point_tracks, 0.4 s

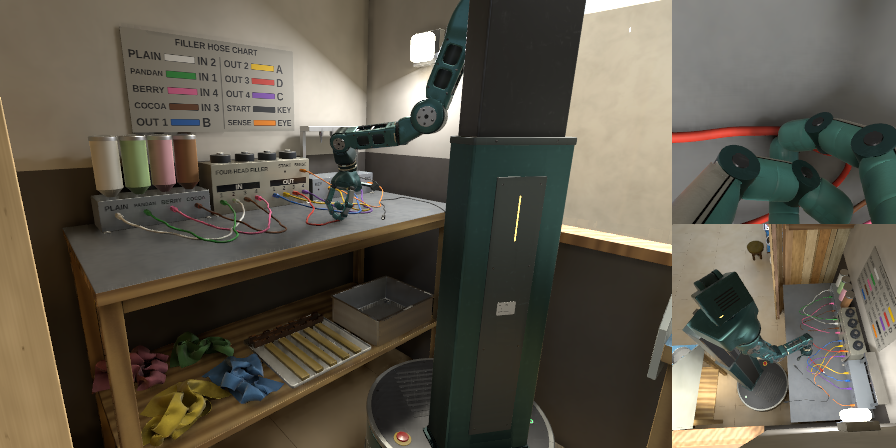R 12 -20 1210, -20 98 -3, -53 -13 -84, 11, tips 0 29 107, 5 3 145, -6 3 146. Base. Camera 298, 1 -97 -25
0: (346.1, 179.8, 1.214)
1: (341.2, 217.4, 1.223)
2: (336.1, 215.9, 1.197)
3: (0.000, 0.029, 0.107)
4: (0.005, 0.003, 0.145)
5: (-0.006, 0.003, 0.146)
base: (0.000, 0.000, 0.000)

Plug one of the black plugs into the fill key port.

0: (337.1, 182.7, 1.166)
1: (331.5, 221.8, 1.179)
2: (323.8, 219.8, 1.152)
3: (0.000, 0.029, 0.106)
4: (-0.008, -0.005, 0.136)
5: (0.008, -0.005, 0.136)
